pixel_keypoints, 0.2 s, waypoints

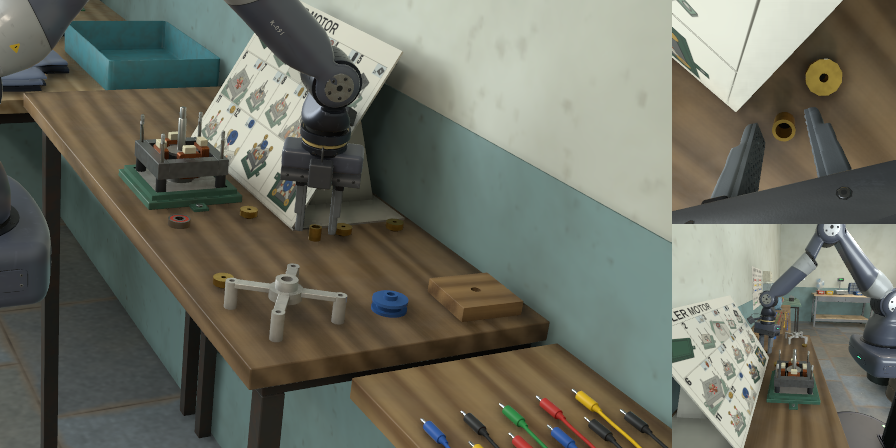R -28 -2 1604, -10 87 49, 99 11 -1, 36. Camera 1442, 10 -92 -37

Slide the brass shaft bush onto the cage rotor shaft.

R487391502
